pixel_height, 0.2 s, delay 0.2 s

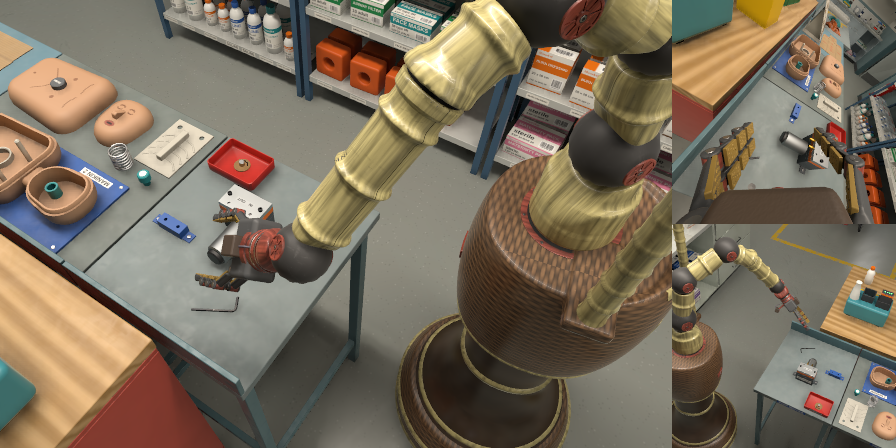R -214 788 516, -60 66 46, 15 -47 87, 94. Base. Camera 1017, 0 81 58, 100 1 0

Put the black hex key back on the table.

R216245236502500503538 B500500500
